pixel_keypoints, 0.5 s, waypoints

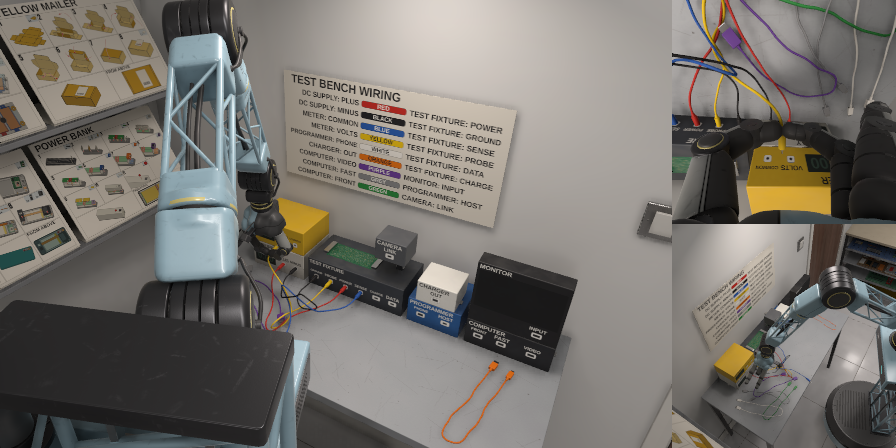R -190 86 1471, 2 76 65, -89 -29 36, 0, tips 0 -14 158, 30 111 168, 0 7 160, -30 123 159. Base. Camera 975, 2 -86 -52

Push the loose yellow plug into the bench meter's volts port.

R427498524435545524429542523t500503499i500505496m500495497r500504496 B500500500
